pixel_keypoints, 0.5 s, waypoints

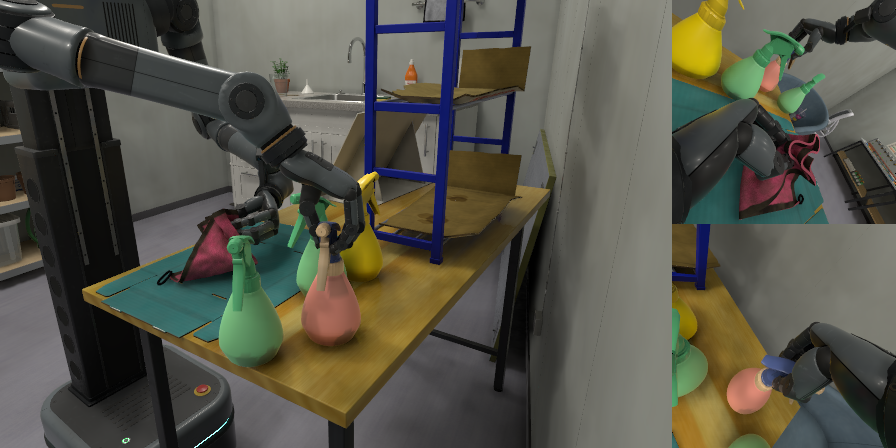R -5 22 681, 1 94 35, 99 4 -11, 11, tips 16 30 123, 24 58 125, 6 56 124, -13 53 121. L -202 7 931, -70 40 -59, -71 -40 58, 2, tips 14 -28 123, 23 -47 124, 6 -48 125, -12 -45 120. Base. Camera 413, -1 -94 -34

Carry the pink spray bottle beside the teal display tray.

R495373488489497488502497489t504535484i498480491m500490495r500494497 L444470500395501498400506502t505483495i499508496m500505497r500500500 B500500500
